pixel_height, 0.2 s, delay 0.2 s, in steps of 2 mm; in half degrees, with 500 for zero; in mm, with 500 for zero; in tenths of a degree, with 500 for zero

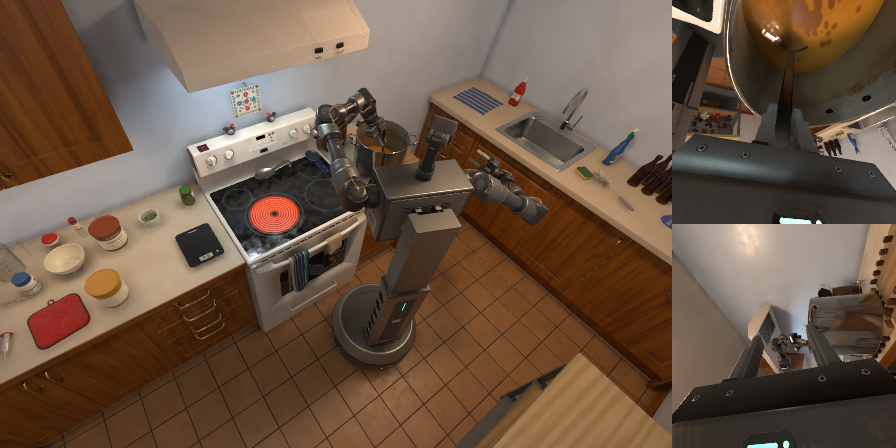R 836 1128 1434, -78 -32 54, -22 95 24, 60. L 322 1076 1436, 52 85 -9, 55 -26 79, 21. Base. Camera 2302, 6 78 63, 100 -7 0

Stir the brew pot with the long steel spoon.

R474155587 L384140608512502493479 B500500500
